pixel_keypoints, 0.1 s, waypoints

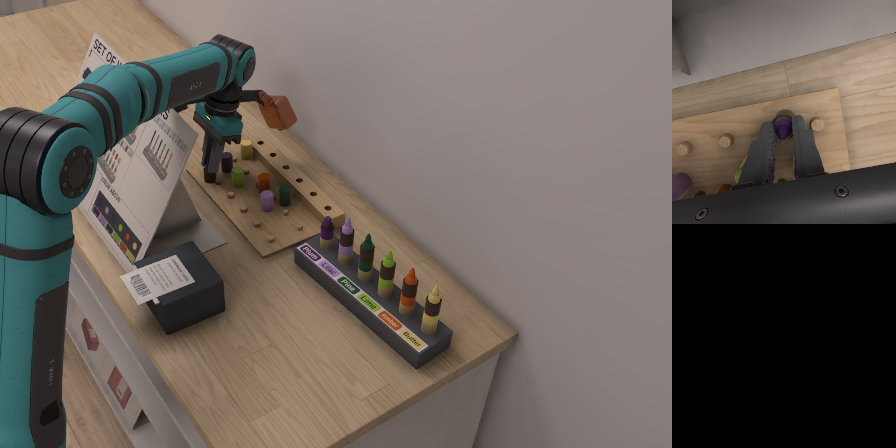R -256 -123 1540, -24 82 52, -59 -55 60, 17. Base. Camera 971, 5 -76 -65

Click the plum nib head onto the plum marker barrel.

R384291470376377474371371468 B500500500
